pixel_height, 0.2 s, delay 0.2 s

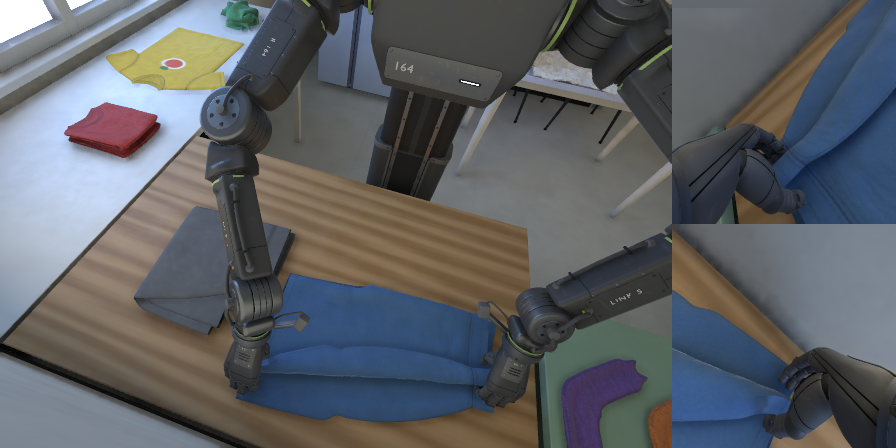R -95 682 159, 7 98 20, -30 21 -93, 40, tips 12 13 104, 18 65 105, 3 65 105, -11 65 102, -23 67 92. L 344 681 151, 7 98 20, 30 -21 93, 40, tips 12 -13 105, 18 -66 105, 3 -66 105, -11 -66 102, -23 -68 92. Base. Camera 712, 6 80 60, 100 -7 0

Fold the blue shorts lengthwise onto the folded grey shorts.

R254378031481500506499t500500500i500500500m500501500r500500500l500500500 L481386031481500506499t500500500i500500500m500500500r500500500
